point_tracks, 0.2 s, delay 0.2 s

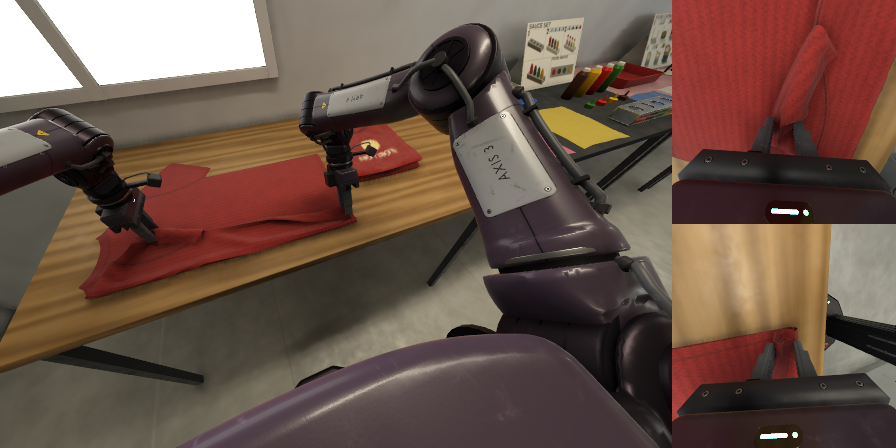R 29 -47 644, 14 86 49, 35 42 -84, 28. L -485 22 588, -1 63 77, 37 72 -59, 28. Base. Head -22 50. Camera 508, 0 -64 -77
0: (339.8, 165.6, 0.585)
1: (342.0, 203.8, 0.664)
2: (348.4, 209.9, 0.624)
10: (116.3, 198.6, 0.495)
11: (149.3, 238.5, 0.574)
12: (151.5, 224.8, 0.602)
base: (0.000, 0.000, 0.000)
head: (-0.380, 0.878)

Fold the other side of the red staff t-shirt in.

0: (339.3, 164.3, 0.588)
1: (340.7, 201.5, 0.671)
2: (346.9, 208.1, 0.632)
10: (117.1, 197.3, 0.499)
11: (150.5, 235.6, 0.582)
12: (152.1, 221.7, 0.609)
